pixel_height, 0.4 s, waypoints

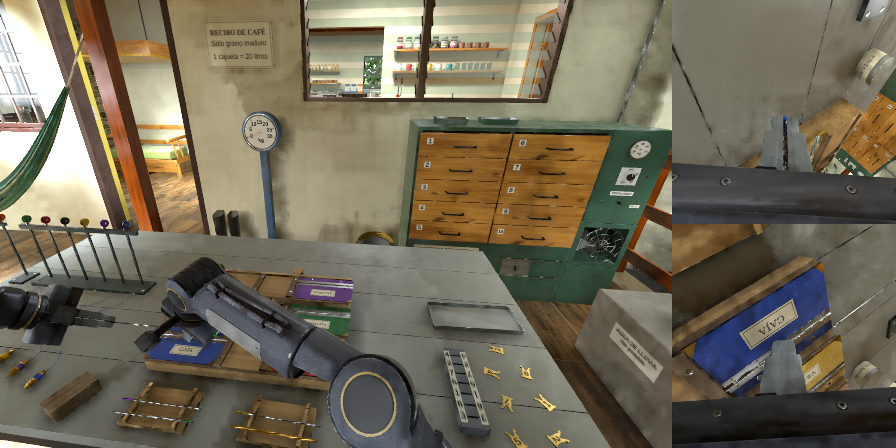R -305 471 483, -38 84 38, -80 -51 32, 0. L -513 475 526, 50 67 54, 9 -67 74, 2. Camera 531, 0 41 91, 100 0 0

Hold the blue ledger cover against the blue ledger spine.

R191338043500500500500 L100326036500500500498
